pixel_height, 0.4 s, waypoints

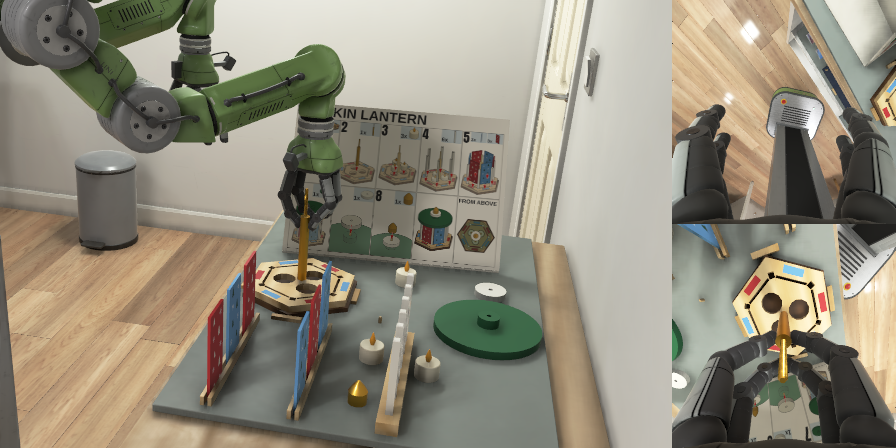R -10 512 1294, 0 100 0, -90 0 44, 10, tips 18 -13 146, 18 13 146, -18 6 146, -18 -5 146. L -249 436 1547, 0 100 0, 65 0 -76, 126, tips 18 74 147, 18 -74 147, -18 -74 147, -18 74 147. Base. Camera 657, 3 37 93, 100 -7 0

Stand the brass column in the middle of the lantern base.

R314221144500588500490t500512495i500481492m500481489r500520490 L195127221 B500500500
